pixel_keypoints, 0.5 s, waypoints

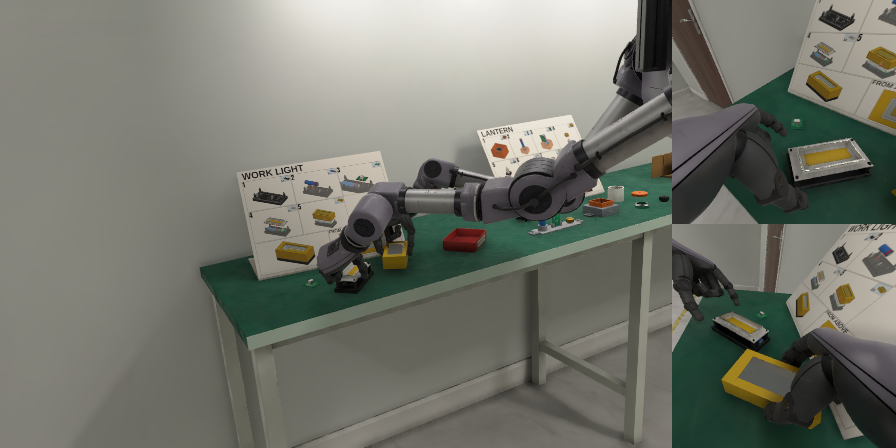R 155 71 1407, 2 99 -13, -98 5 19, 52, tips 15 11 125, 23 78 125, 5 78 125, -12 43 56, -28 40 51. L 17 117 1243, 25 68 69, 96 -8 -26, 56, tips 15 1 124, 25 -95 126, 5 -44 71, -11 -41 63, -27 -39 57. Base. Camera 493, -10 -96 -27

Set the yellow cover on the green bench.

R556478502570545503547547502t502539490i498479495m500481494r500499500l500499500 L505493420538548424501552427t500502500i500500500m500500503r500500502l500501503 B500500500
